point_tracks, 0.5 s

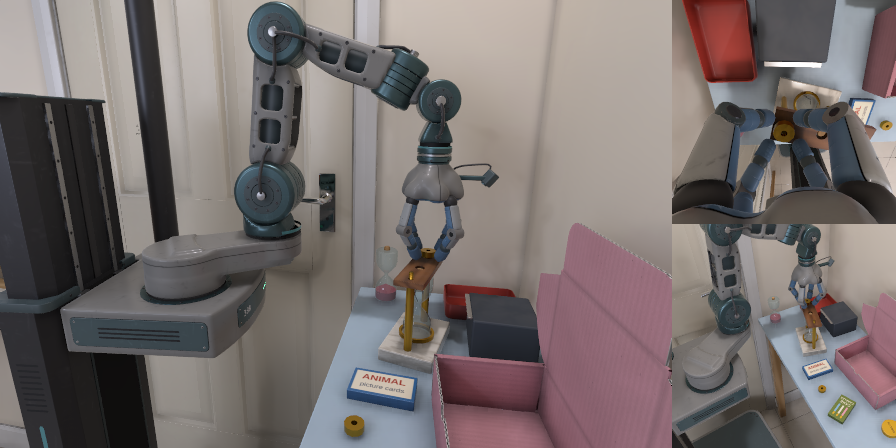R 173 45 732, 0 97 26, -86 13 -50, 39, tips 0 -29 157, 29 0 157, 0 29 158, -29 0 157. Base. Camera 406, 0 -97 -26
0: (431.4, 183.3, 0.701)
1: (438.8, 244.3, 0.747)
2: (415.4, 249.4, 0.717)
3: (0.000, -0.029, 0.157)
4: (0.029, 0.000, 0.157)
5: (0.000, 0.029, 0.158)
6: (-0.029, 0.000, 0.157)
base: (0.000, 0.000, 0.000)

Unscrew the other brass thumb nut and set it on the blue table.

0: (431.5, 183.0, 0.701)
1: (443.4, 246.6, 0.732)
2: (411.5, 246.5, 0.732)
3: (0.000, -0.029, 0.158)
5: (0.000, 0.030, 0.158)
